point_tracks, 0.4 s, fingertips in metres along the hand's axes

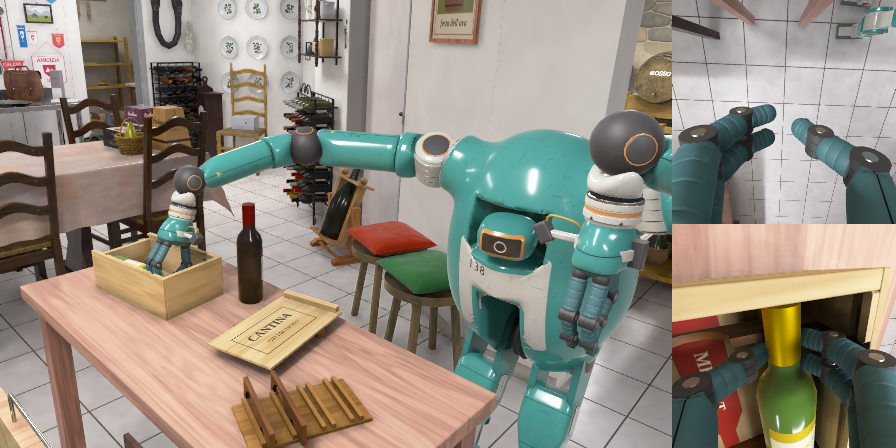R -388 130 1251, -24 97 4, -55 -11 -83, 22, tips 0 -20 145, 12 19 146, -12 19 146. L 306 135 667, -3 95 32, 70 -21 68, 13, tips 0 15 145, 12 -15 146, -12 -15 146. Base. Camera 1441, 3 -95 -33
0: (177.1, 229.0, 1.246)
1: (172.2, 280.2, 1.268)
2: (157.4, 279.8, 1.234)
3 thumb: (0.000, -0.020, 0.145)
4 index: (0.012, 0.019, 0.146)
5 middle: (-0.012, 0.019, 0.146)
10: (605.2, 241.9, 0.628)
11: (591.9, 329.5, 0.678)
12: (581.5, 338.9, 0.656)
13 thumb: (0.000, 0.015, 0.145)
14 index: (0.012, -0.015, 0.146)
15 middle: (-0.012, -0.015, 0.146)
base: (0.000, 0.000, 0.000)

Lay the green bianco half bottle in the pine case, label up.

0: (177.1, 228.9, 1.246)
1: (173.4, 280.1, 1.271)
2: (156.2, 279.6, 1.231)
3 thumb: (0.000, -0.024, 0.145)
4 index: (0.012, 0.023, 0.146)
5 middle: (-0.012, 0.023, 0.146)
10: (605.4, 241.8, 0.628)
11: (592.2, 329.3, 0.678)
12: (581.6, 338.8, 0.655)
14 index: (0.012, -0.014, 0.146)
